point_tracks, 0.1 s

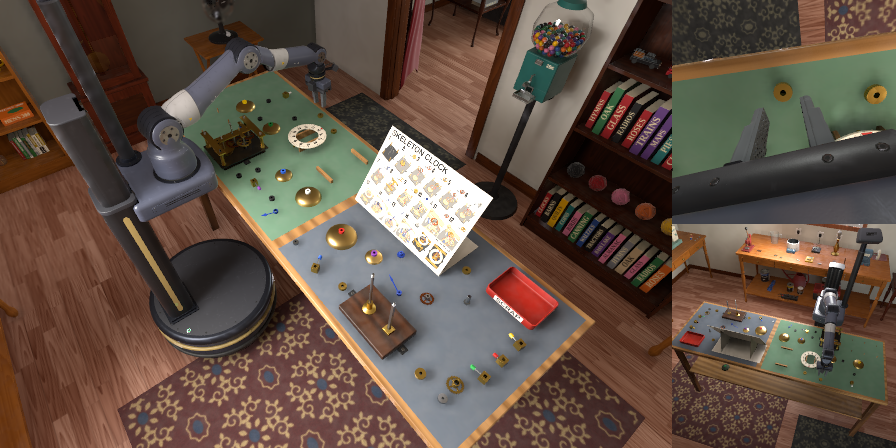R -70 -533 1778, 5 61 79, 72 53 -45, 37. Base. Camera 1099, -1 -64 -77
0: (316.6, 76.3, 1.683)
1: (314.4, 98.3, 1.791)
2: (323.5, 103.5, 1.765)
base: (0.000, 0.000, 0.000)

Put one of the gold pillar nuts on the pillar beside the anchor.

0: (316.9, 83.1, 1.709)
1: (314.8, 104.4, 1.817)
2: (323.7, 109.6, 1.791)
